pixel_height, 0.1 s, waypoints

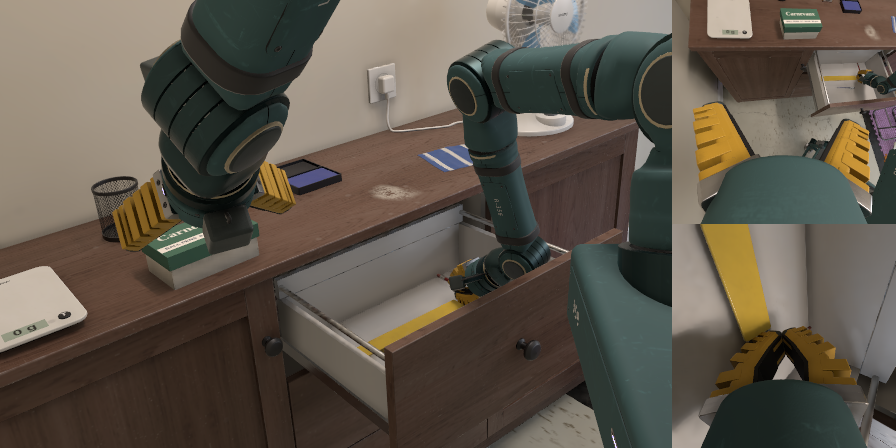R 190 697 1177, -45 64 62, -38 -77 51, 0. L -131 234 548, -26 67 70, 93 -3 37, 87. Camera 734, -3 42 91, 100 8 0

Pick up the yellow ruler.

R456281049498500501501 L205215499500500500501
